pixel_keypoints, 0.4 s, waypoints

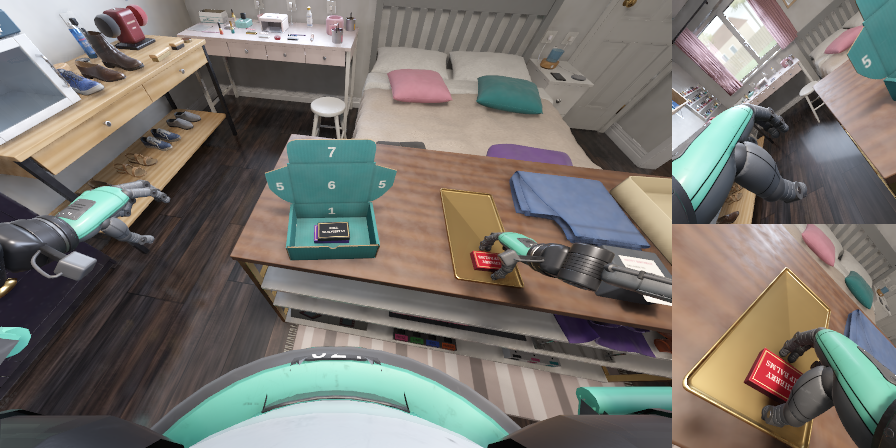R 412 98 596, -1 58 82, 11 -81 57, 69, tips 15 4 124, 24 89 125, 7 89 125, -10 40 66, -21 39 60. L -378 -12 464, 6 19 98, -17 97 -18, 72, tips 15 -3 125, 24 -90 125, 6 -90 125, -10 -40 66, -21 -39 60. Base. Head 0 52. Camera 1373, 2 -59 -81

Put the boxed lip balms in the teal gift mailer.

R683518500657573508649536492t500510500i500489500m500490500r500500500l500500499 L251465500311520501324460499i500500500m500500500r500500500l500500500 B500500500
